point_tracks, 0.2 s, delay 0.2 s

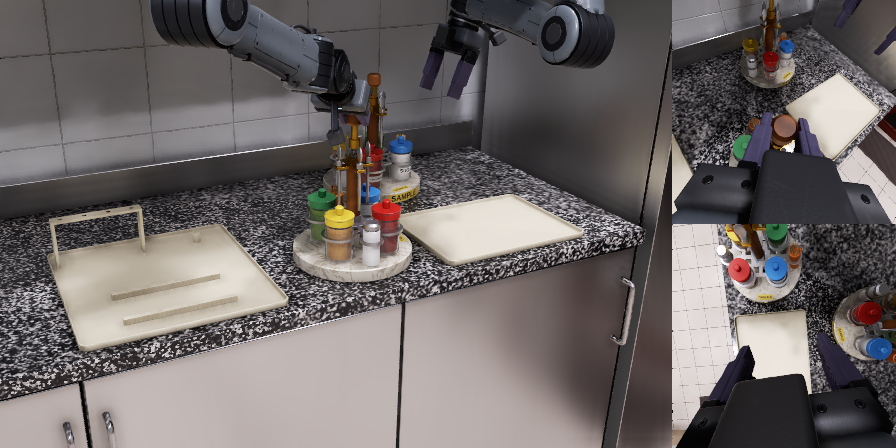R 212 -276 1599, -32 93 19, -52 -34 79, 80. L 35 -200 1465, 26 22 94, 95 13 -29, 31. Base. Camera 1522, 1 -92 -39
0: (460.7, 28.9, 1.576)
1: (455.4, 91.9, 1.560)
2: (424.8, 81.6, 1.638)
10: (337.3, 90.3, 1.352)
11: (366.8, 116.3, 1.457)
12: (340.8, 113.7, 1.472)
base: (0.000, 0.000, 0.000)

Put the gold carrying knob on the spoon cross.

0: (460.8, 28.9, 1.576)
1: (455.4, 91.9, 1.560)
2: (424.8, 81.6, 1.639)
10: (336.9, 94.4, 1.357)
11: (363.9, 120.8, 1.464)
12: (343.1, 118.6, 1.476)
